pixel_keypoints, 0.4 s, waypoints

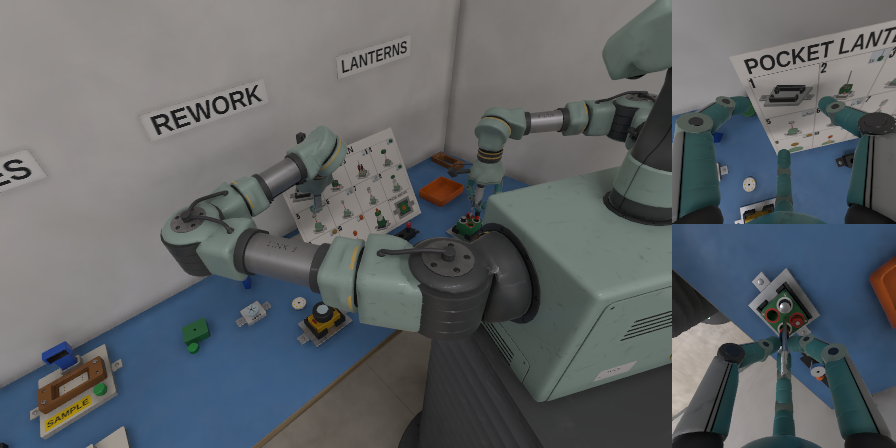R 417 -56 979, 10 78 62, 54 -57 63, 9, tips 0 -13 146, 11 6 146, -10 6 146. L -76 -90 880, -21 22 95, 63 -71 31, 87, tips 0 52 147, 45 -25 147, -45 -26 147. Base. Camera 717, -10 -77 -63

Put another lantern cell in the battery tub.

R649420508640477510642471504t500507496i492495495m508495496 L477422500484426501456470499t500500500i500500500m499500500 B500500500
